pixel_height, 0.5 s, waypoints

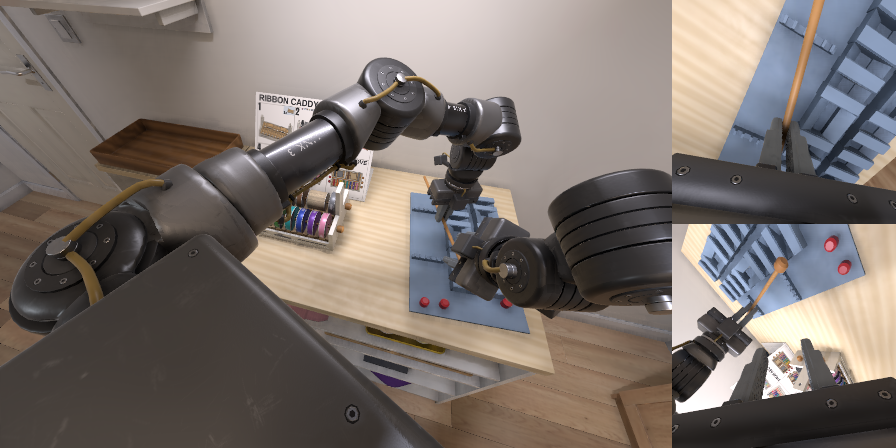R 224 388 263, 3 76 65, -50 58 -65, 40. L 292 524 464, 1 100 1, 100 -1 6, 7. Base. Head 40 50. Camera 627, 0 77 64, 100 0 0

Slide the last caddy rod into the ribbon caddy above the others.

R456249239 L400208180499432501493 B500500500 E500500
